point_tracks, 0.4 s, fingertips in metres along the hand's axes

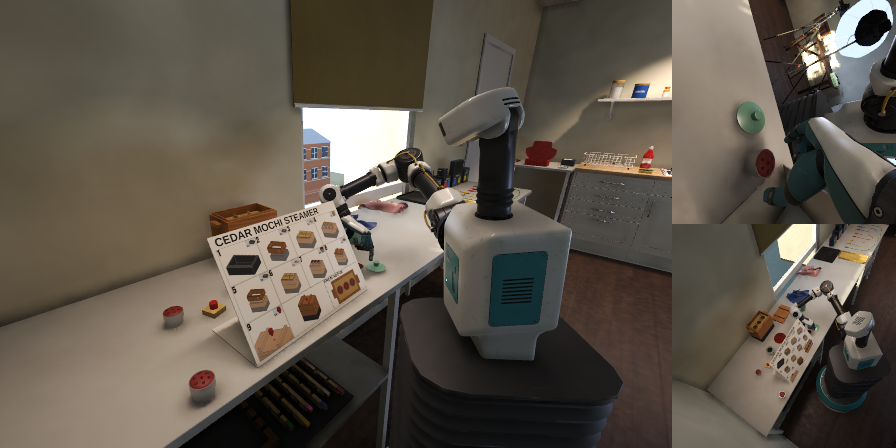R 72 108 1019, -6 100 0, 99 6 -12, 51, tips 15 2 124, 15 92 126, 6 43 74, -10 40 66, -21 39 59. Base. Camera 1399, 1 -94 -34
0: (358.8, 219.4, 1.020)
1: (346.0, 254.3, 1.024)
2: (367.1, 255.9, 1.015)
3 thumb: (0.015, 0.002, 0.124)
4 index: (0.015, 0.092, 0.126)
5 middle: (0.006, 0.043, 0.074)
6 ring: (-0.010, 0.040, 0.066)
7 little: (-0.021, 0.039, 0.059)
base: (0.000, 0.000, 0.000)

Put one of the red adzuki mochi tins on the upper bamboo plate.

0: (358.3, 224.3, 1.024)
1: (347.4, 259.2, 1.028)
2: (365.2, 260.5, 1.021)
3 thumb: (0.015, 0.010, 0.124)
4 index: (0.015, 0.087, 0.126)
6 ring: (-0.010, 0.040, 0.065)
7 little: (-0.021, 0.039, 0.060)
